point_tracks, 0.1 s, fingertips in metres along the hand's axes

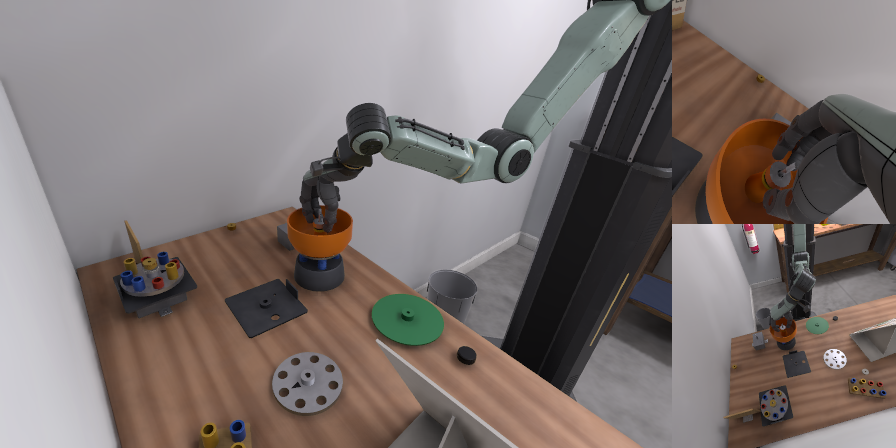R -34 -9 812, -3 88 48, -54 -42 73, 35, tips 19 29 149, 31 84 150, 7 83 150, -13 51 71. Base. Camera 1401, 3 -88 -48
0: (320.4, 168.8, 0.754)
1: (326.4, 224.3, 0.792)
2: (313.9, 214.2, 0.832)
3 thumb: (0.019, 0.029, 0.149)
4 index: (0.031, 0.084, 0.150)
5 middle: (0.007, 0.083, 0.150)
6 ring: (-0.013, 0.051, 0.071)
base: (0.000, 0.000, 0.000)

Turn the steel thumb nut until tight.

0: (320.4, 169.1, 0.754)
1: (329.2, 223.1, 0.798)
2: (310.5, 215.6, 0.826)
4 index: (0.031, 0.083, 0.150)
6 ring: (-0.013, 0.050, 0.078)
